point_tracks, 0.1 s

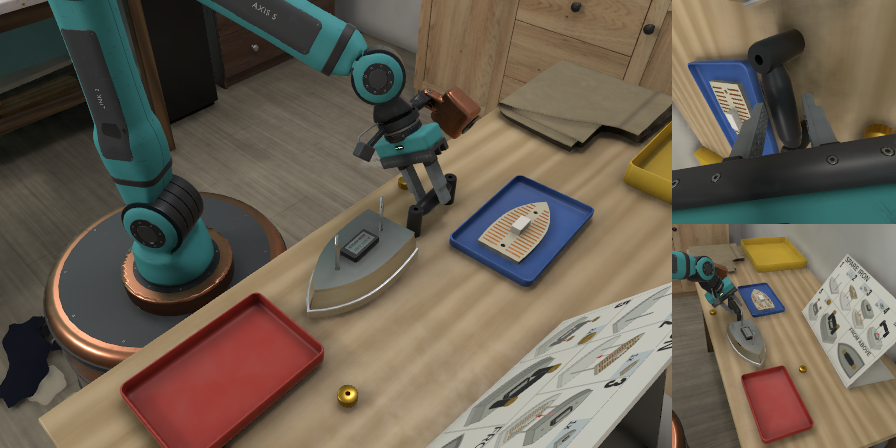R 163 -46 975, 43 85 31, -65 5 76, 38. Camera 668, -1 -74 -68
0: (403.4, 132.6, 0.937)
1: (444.9, 194.4, 0.953)
2: (418.3, 197.3, 0.997)

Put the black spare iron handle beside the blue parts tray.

0: (402.9, 131.5, 0.937)
1: (445.0, 193.3, 0.951)
2: (417.4, 196.4, 0.997)
